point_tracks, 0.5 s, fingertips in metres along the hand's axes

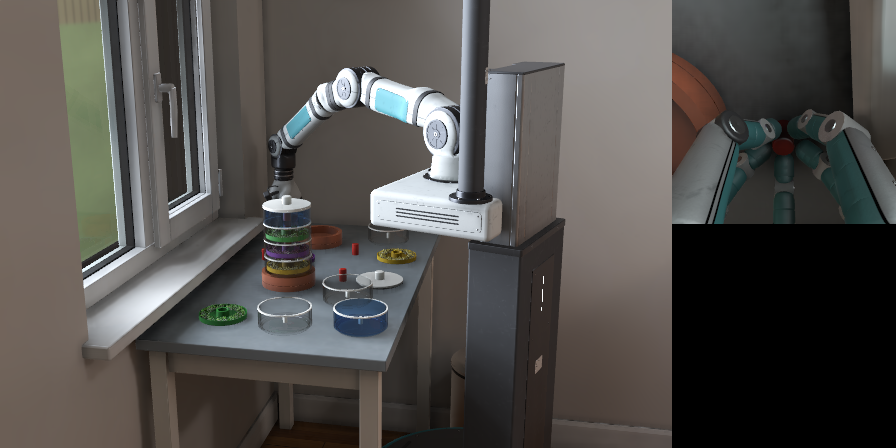R -155 10 2552, 1 97 26, -18 -25 95, 21, tips 0 -18 147, 18 -6 147, 11 15 147, -11 15 147, -18 -6 147. Base. Camera 713, -1 -96 -26
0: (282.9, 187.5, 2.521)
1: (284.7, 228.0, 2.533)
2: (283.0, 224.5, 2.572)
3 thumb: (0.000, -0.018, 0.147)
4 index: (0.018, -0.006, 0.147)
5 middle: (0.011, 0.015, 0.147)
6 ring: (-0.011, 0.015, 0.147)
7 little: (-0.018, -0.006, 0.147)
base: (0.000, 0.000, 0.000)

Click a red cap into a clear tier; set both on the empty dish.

0: (283.2, 190.1, 2.523)
1: (284.5, 229.6, 2.544)
2: (283.7, 227.9, 2.563)
3 thumb: (0.000, 0.003, 0.133)
4 index: (-0.011, 0.004, 0.126)
5 middle: (-0.006, -0.009, 0.126)
6 ring: (0.006, -0.009, 0.126)
7 little: (0.010, 0.004, 0.125)
